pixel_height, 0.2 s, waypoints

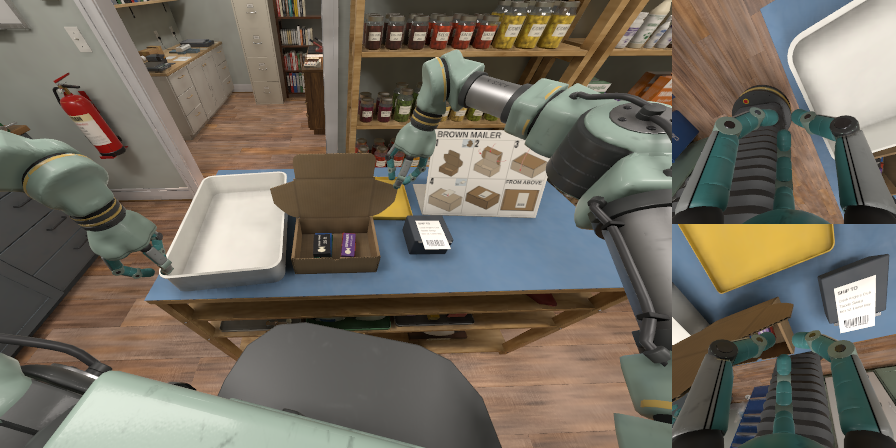R 168 361 495, -15 99 1, 63 11 -77, 24, tips 0 -20 147, 17 10 146, -17 10 146. L -385 419 261, -1 100 0, -15 0 99, 19, tips 0 18 146, 14 -8 145, -15 -9 145. Base. Head 11 47. Camera 606, 0 73 68, 100 0 0

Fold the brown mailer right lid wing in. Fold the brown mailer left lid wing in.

R398177232510460505501i500500500m500500500 L175242217500510499505t500501501i503498501m498499501 B500500500 E501500
